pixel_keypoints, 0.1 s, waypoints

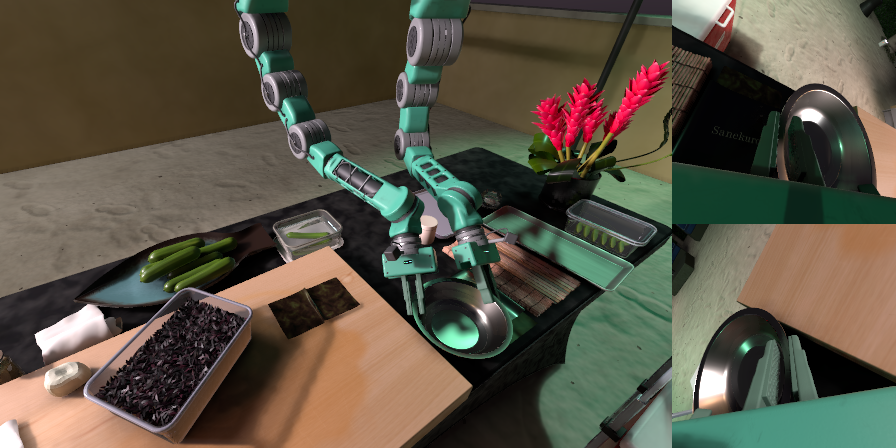R 171 195 713, 8 96 -27, -92 17 34, 14. L 344 176 742, 22 94 -25, -79 2 -62, 14. Base. Camera 1388, 1 -81 -59

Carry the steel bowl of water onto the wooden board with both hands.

R572552499585636502575637496 L638540499653619505658617494 B500500500
